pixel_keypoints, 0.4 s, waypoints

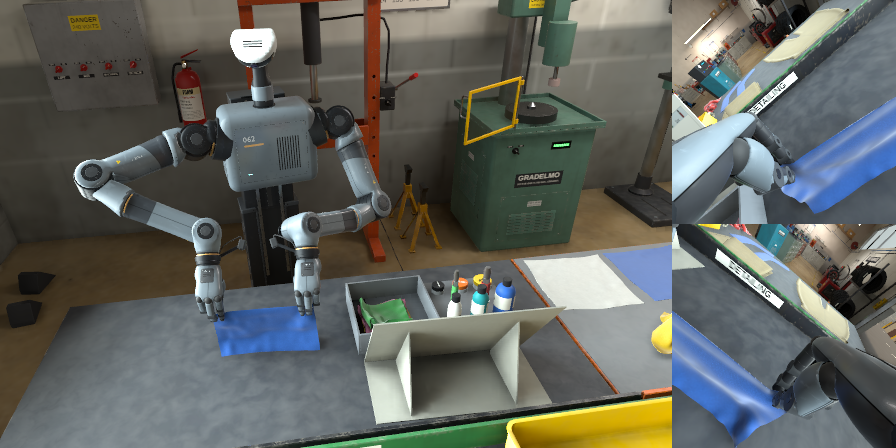R -309 241 1289, 3 87 49, 7 49 -87, 0, tips 16 36 124, 24 50 125, 6 50 124, -14 43 56. L -83 227 1296, 3 87 49, -8 -49 87, 0, tips 16 -37 124, 24 -51 125, 6 -49 125, -14 -43 56. Base. Camera 1782, -4 -87 -50

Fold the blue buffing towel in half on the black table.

R381561481389612485388623479t504530487i499484493m500488493r500500500 L472547490475601490475608490t505471487i499514494m500513493r500501500 B500500500
